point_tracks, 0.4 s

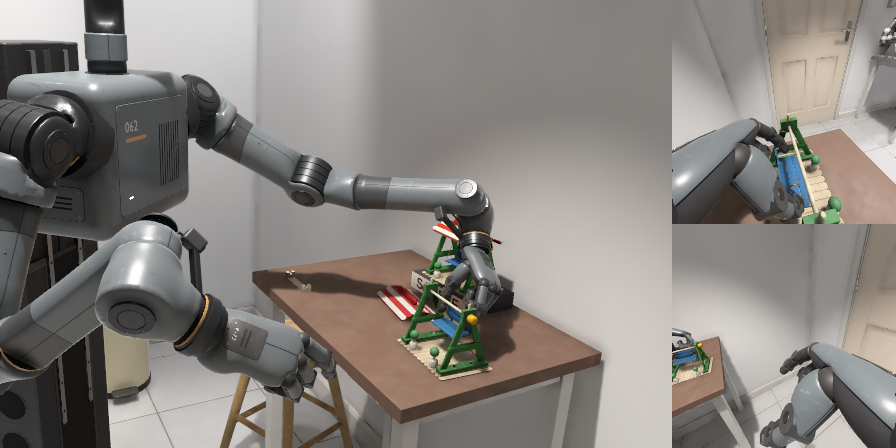R -55 175 747, 17 56 81, 95 13 -29, 50, tips 17 1 124, 28 92 125, 6 44 75, -13 40 67. L 227 171 1190, -50 86 2, -52 -32 79, 40, tips 16 -9 123, 27 -85 125, 6 -44 69, -13 -41 61. Base. Camera 579, 5 -96 -29
0: (262.1, 327.1, 0.651)
1: (262.0, 364.9, 0.758)
2: (316.5, 376.7, 0.737)
3: (0.017, 0.001, 0.124)
4: (0.028, 0.092, 0.125)
5: (0.006, 0.044, 0.075)
6: (-0.013, 0.040, 0.067)
10: (487.6, 258.6, 1.187)
11: (445.0, 306.7, 1.213)
12: (466.2, 320.5, 1.166)
13: (0.016, -0.009, 0.123)
14: (0.027, -0.085, 0.125)
15: (0.006, -0.044, 0.069)
16: (-0.013, -0.041, 0.061)
base: (0.000, 0.000, 0.000)

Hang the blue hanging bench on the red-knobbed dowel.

0: (261.9, 327.1, 0.651)
1: (261.7, 364.9, 0.758)
2: (316.5, 376.7, 0.737)
3: (0.017, 0.001, 0.123)
4: (0.028, 0.092, 0.126)
10: (483.7, 260.1, 1.184)
11: (443.6, 310.0, 1.205)
12: (459.4, 320.4, 1.169)
13: (0.016, -0.011, 0.123)
14: (0.027, -0.082, 0.125)
